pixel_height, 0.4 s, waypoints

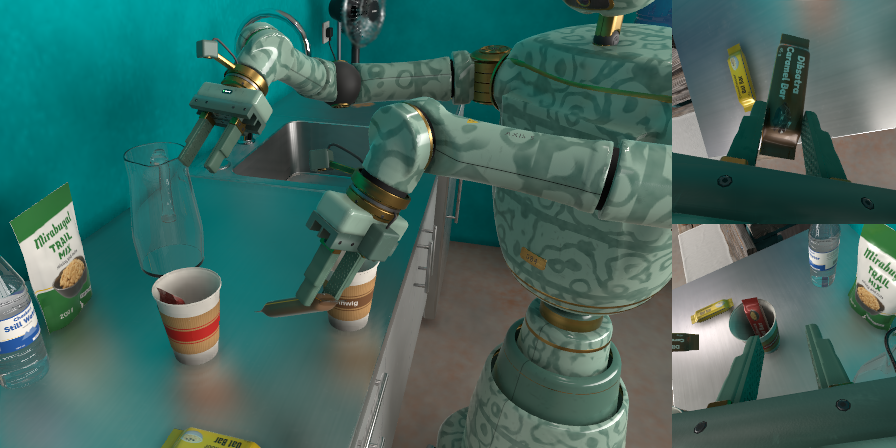R -196 288 748, -41 60 -69, -86 -1 50, 40. L -19 373 536, -48 87 -14, 64 46 61, 33. Camera 526, 0 46 89, 100 0 0

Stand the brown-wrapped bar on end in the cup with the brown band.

R199158238 L328232208465530474494
